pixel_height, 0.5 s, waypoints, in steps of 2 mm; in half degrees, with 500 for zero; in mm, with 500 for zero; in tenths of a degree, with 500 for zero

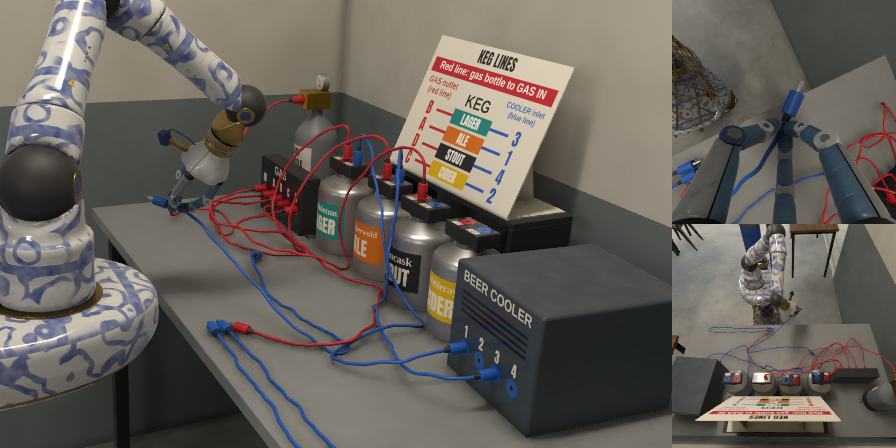R -268 532 1573, -51 83 23, 41 0 91, 4, tips 0 -13 148, 5 5 148, -7 6 146. Base. Camera 1478, 2 33 94, 100 -6 0

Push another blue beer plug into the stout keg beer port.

R193157516504495509496t500512494i488491492m510492494 B500500500
